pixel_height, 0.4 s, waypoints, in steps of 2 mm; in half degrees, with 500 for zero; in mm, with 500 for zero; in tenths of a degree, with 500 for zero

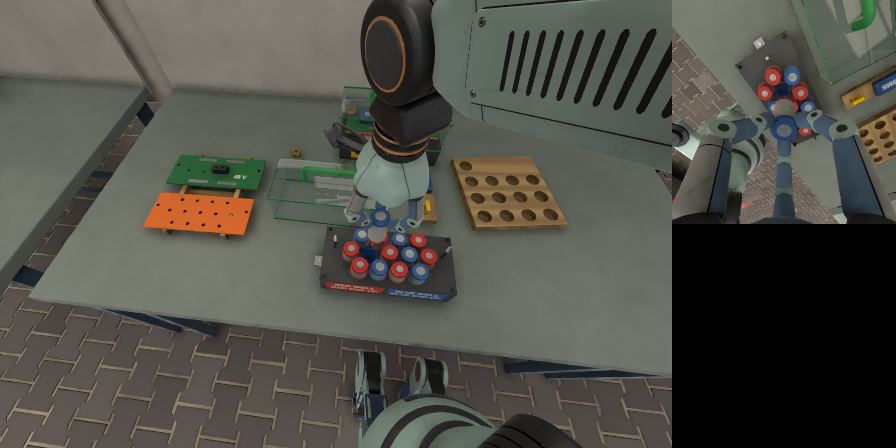R 70 357 224, 1 100 0, 92 -1 40, 26, tips 0 -21 146, 18 11 147, -18 10 146. Base. Camera 1417, 0 86 51, 100 0 0

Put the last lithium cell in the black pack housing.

R372238492500500501485t500516493i481486489m518490490 B500500500
